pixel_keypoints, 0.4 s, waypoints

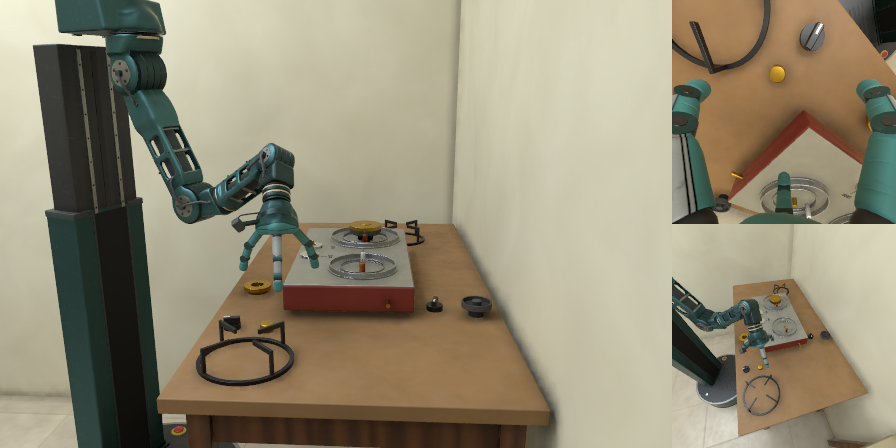R -123 104 1249, 1 97 25, -8 -25 97, 148, tips 0 -92 148, 79 46 149, -79 46 149. Base. Camera 527, -1 -97 -24

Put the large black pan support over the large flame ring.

R400540392380653390422606397t500500500i499499500m500500500 B500500500
